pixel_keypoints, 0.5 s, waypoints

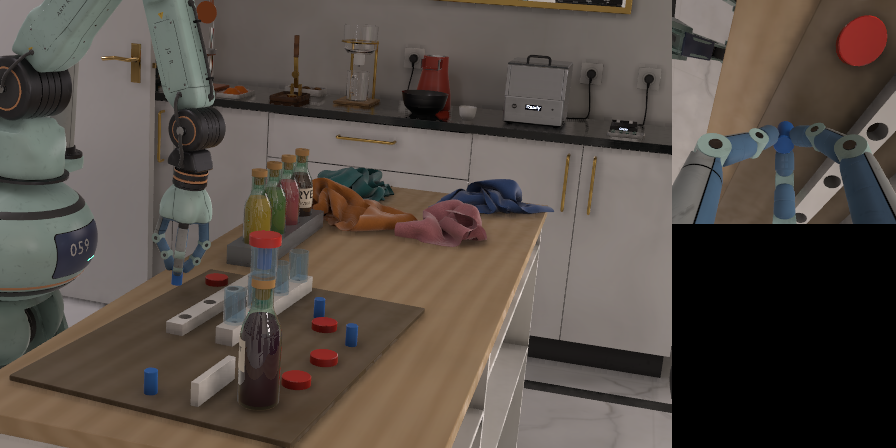R -280 74 1788, -18 94 30, 89 28 -35, 12, tips 0 -14 146, 12 8 145, -12 8 145. Base. Camera 604, 6 -97 -25

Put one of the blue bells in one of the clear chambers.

R393439407380543407391548409t500518490i480487486m521488487
